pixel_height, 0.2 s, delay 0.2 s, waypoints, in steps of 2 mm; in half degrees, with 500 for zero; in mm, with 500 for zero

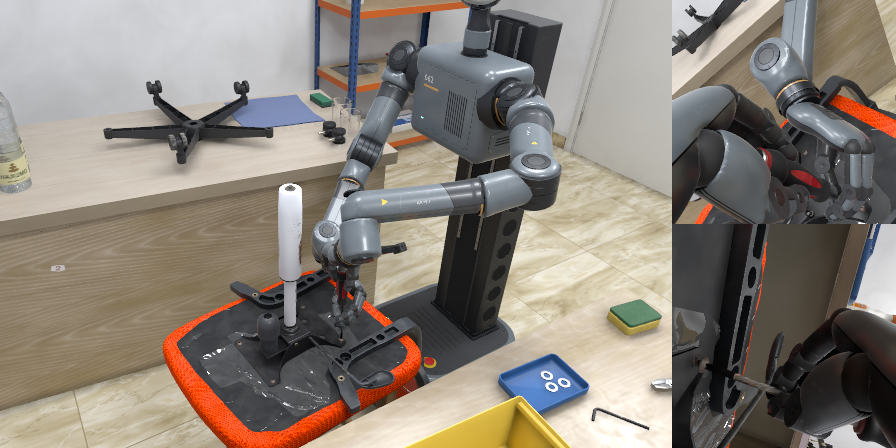R 37 888 964, -32 51 -80, 93 0 -37, 0, tips 17 43 123, 24 52 124, 6 48 124, -13 48 120. L 39 752 950, 0 100 8, 37 8 -93, 22, tips 19 -29 123, 25 -67 124, 6 -66 124, -14 -43 57. Camera 1584, 2 54 84, 100 -3 0

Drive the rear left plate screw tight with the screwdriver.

R340321348500500500500t501513494i499494498m500497499r500500500 L342279416502590507486t498486496i499507499m500505498r500500500
